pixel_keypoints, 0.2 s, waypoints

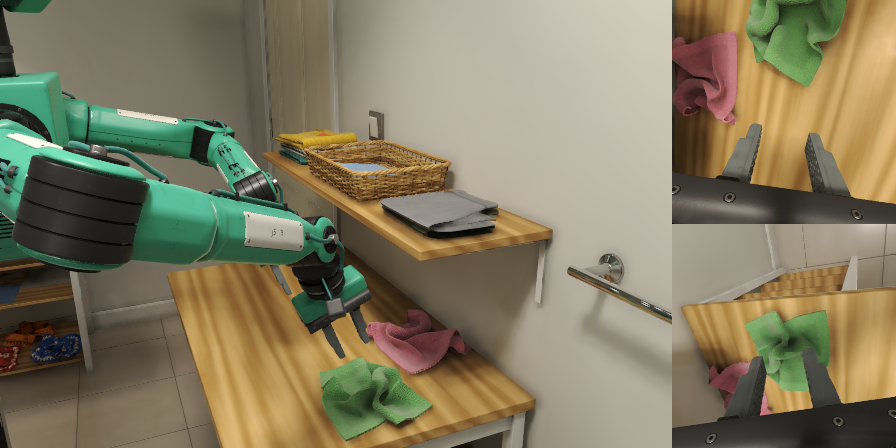R 24 193 950, 33 81 49, -85 48 -21, 36. L -78 120 1201, 39 87 30, -86 46 -20, 43. Base. Camera 679, -2 -95 -30

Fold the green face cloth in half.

R494611523528682519503704520 L446533500458615502479600497 B500500500
